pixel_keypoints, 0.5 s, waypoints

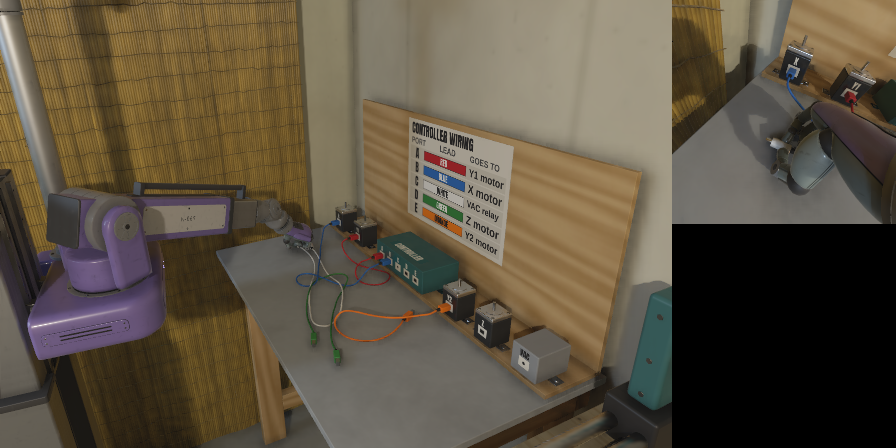R -124 80 1666, -9 75 66, 93 -18 33, 0, tips 18 36 104, 20 57 103, 7 33 79, -8 29 72, -17 31 63. Base. Camera 716, -4 -92 -39

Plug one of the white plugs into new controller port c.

R463480492458522493464520493t500502498i500496498m500498494r500498494l500501496 B500500500
